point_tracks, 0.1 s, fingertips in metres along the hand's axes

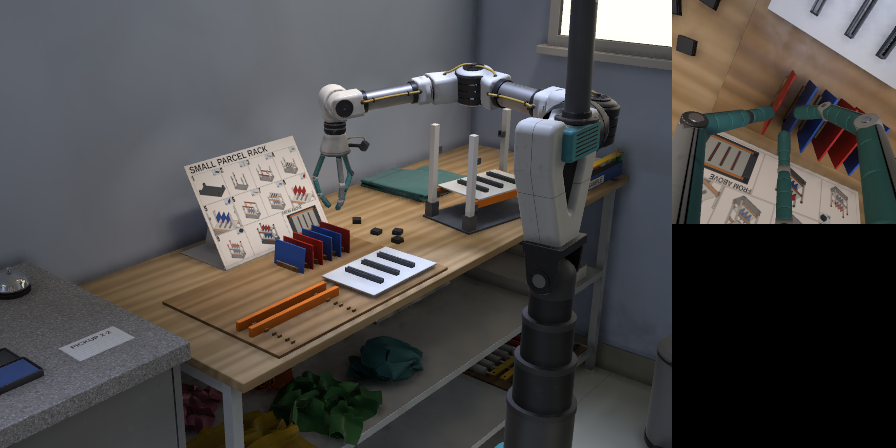R -1 -56 2388, 1 94 35, -68 26 -68, 25, tips 0 -19 199, 16 10 199, -16 10 200. Base. Camera 945, 0 -93 -36
0: (334.3, 161.2, 2.346)
1: (340.2, 200.9, 2.403)
2: (329.1, 204.9, 2.372)
3 thumb: (0.000, -0.019, 0.199)
4 index: (0.016, 0.010, 0.199)
5 middle: (-0.016, 0.010, 0.200)
base: (0.000, 0.000, 0.000)

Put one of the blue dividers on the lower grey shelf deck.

0: (323.6, 177.7, 2.341)
1: (329.8, 216.9, 2.399)
2: (318.6, 221.4, 2.368)
3 thumb: (0.000, -0.019, 0.200)
4 index: (0.017, 0.010, 0.199)
5 middle: (-0.017, 0.010, 0.200)
